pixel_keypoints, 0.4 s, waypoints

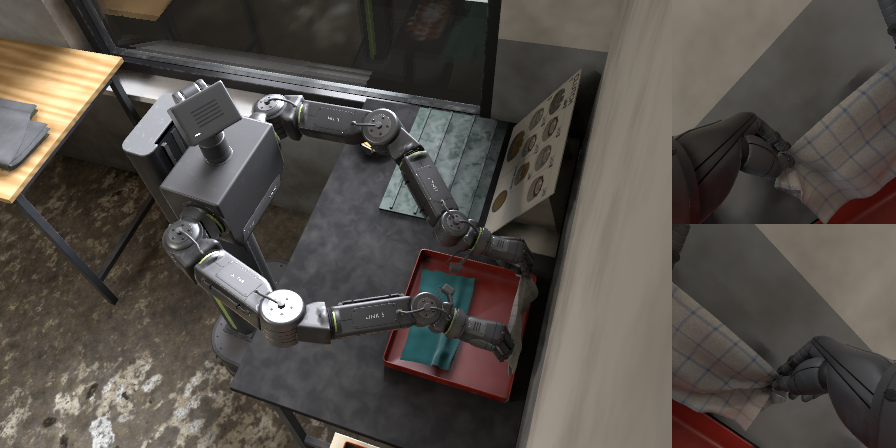R 364 261 1306, 63 59 50, 69 -13 -71, 0, tips 14 37 105, 18 45 106, 3 39 106, -11 38 102, -23 40 92. L 432 112 1399, 63 59 50, -69 13 71, 0, tips 13 -37 103, 19 -44 106, 3 -37 105, -11 -38 102, -23 -40 92. Base. Camera 1422, -14 -56 -81

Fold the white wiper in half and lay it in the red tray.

R644635491672679486681678485t506542471i497474486m502487492r500500500l500500500 L665522491690568488700566484t506464474i495527485m502510493r500500500l500500500 B500500500
